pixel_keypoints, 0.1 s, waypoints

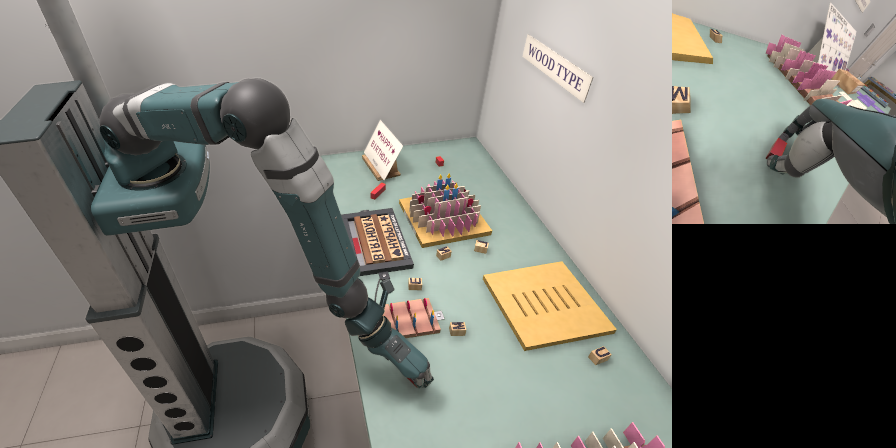R 158 303 857, 26 64 73, 66 44 -62, 15, tips 15 26 124, 15 68 125, 6 44 65. Base. Camera 824, -5 -75 -66

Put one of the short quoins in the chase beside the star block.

R573681503572717498583729504t500501500i500499500m500499504 B500500499
